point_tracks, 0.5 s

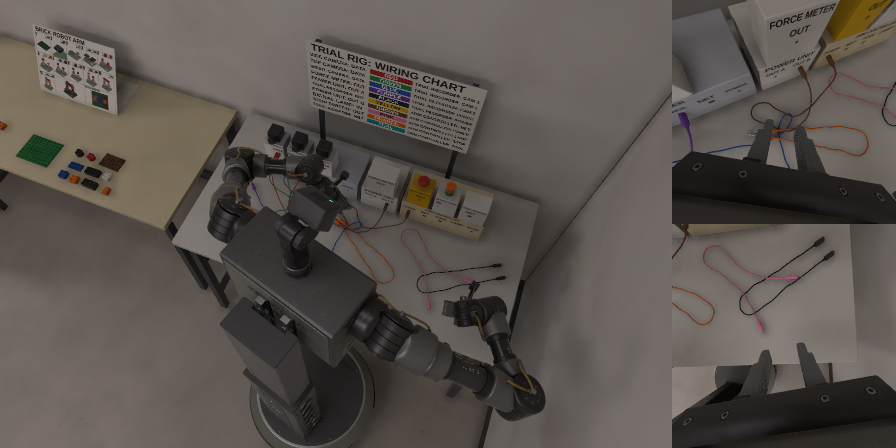R 393 279 1738, 9 12 99, 98 19 -12, 36. L 38 -77 1963, 44 18 88, 52 75 -41, 30. Base. Camera 1874, -1 -48 -88
0: (461.8, 310.6, 1.620)
1: (448.0, 307.3, 1.742)
2: (465.2, 310.9, 1.735)
10: (330.7, 194.6, 1.858)
11: (349.0, 207.1, 1.953)
12: (341.9, 197.1, 1.973)
base: (0.000, 0.000, 0.000)

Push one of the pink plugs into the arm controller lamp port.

0: (461.7, 311.0, 1.619)
1: (447.9, 307.7, 1.741)
2: (465.2, 311.3, 1.735)
10: (331.0, 194.7, 1.857)
11: (349.3, 207.1, 1.952)
12: (342.2, 197.1, 1.973)
base: (0.000, 0.000, -0.301)
